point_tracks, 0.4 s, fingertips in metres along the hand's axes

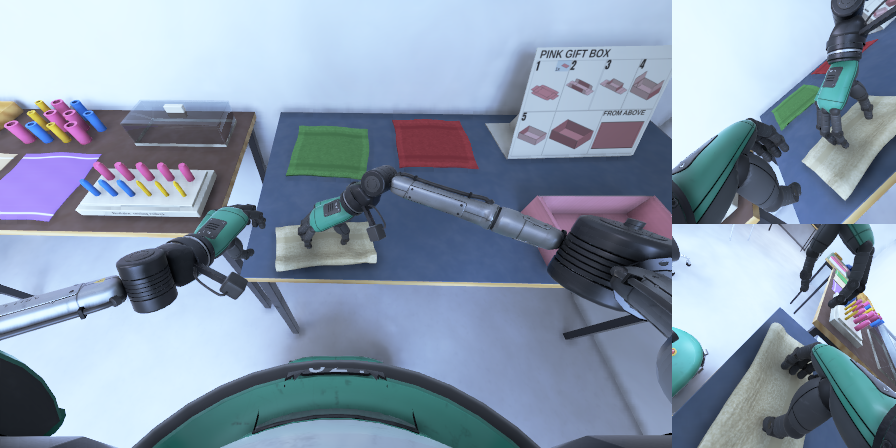R -24 44 625, -2 56 83, -100 5 -5, 70, tips 15 5 125, 21 89 126, 4 90 125, -12 90 122, -27 88 110. L -171 29 528, 14 27 95, -25 94 -23, 45, tips 15 -17 124, 21 -77 125, 4 -77 125, -13 -77 122, -27 -79 109. Base. Head 0 52. Camera 567, 0 -56 -83
0: (324.7, 211.7, 0.526)
1: (343.5, 239.9, 0.627)
2: (307.1, 241.7, 0.623)
3 thumb: (0.015, 0.005, 0.125)
4 index: (0.021, 0.089, 0.126)
5 middle: (0.004, 0.090, 0.125)
6 ring: (-0.012, 0.090, 0.122)
7 little: (-0.027, 0.088, 0.110)
10: (220.6, 220.7, 0.414)
11: (248.1, 251.8, 0.520)
12: (258.1, 222.2, 0.536)
13 thumb: (0.015, -0.017, 0.124)
14 index: (0.021, -0.077, 0.125)
15 middle: (0.004, -0.077, 0.125)
16 ring: (-0.013, -0.077, 0.122)
17 little: (-0.027, -0.079, 0.109)
base: (0.000, 0.000, 0.000)
head: (-0.001, 0.906)

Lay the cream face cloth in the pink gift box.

0: (324.6, 213.3, 0.531)
1: (341.2, 241.1, 0.632)
2: (310.0, 242.8, 0.628)
3 thumb: (0.015, 0.011, 0.124)
4 index: (0.021, 0.084, 0.126)
5 middle: (0.004, 0.082, 0.125)
6 ring: (-0.012, 0.081, 0.122)
7 little: (-0.028, 0.087, 0.109)
10: (220.7, 220.7, 0.414)
11: (248.1, 251.8, 0.520)
12: (258.1, 222.2, 0.536)
16 ring: (-0.013, -0.077, 0.121)
